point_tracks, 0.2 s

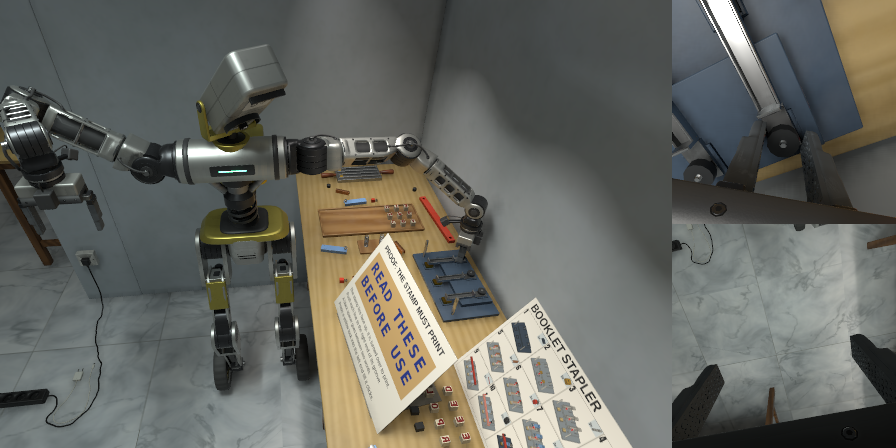R -584 4 903, -3 78 63, 99 -7 14, 110. L 434 109 1423, -3 78 62, 47 -54 70, 31. Base. Camera 1009, 4 -78 -63
0: (47.1, 178.7, 0.828)
1: (36.9, 227.1, 0.894)
2: (100.8, 222.9, 0.912)
10: (468.6, 227.8, 1.348)
11: (462.2, 250.3, 1.441)
12: (458.5, 259.1, 1.405)
base: (0.000, 0.000, 0.000)

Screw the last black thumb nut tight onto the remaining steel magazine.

10: (469.4, 226.3, 1.343)
11: (461.5, 248.5, 1.438)
12: (460.7, 258.2, 1.399)
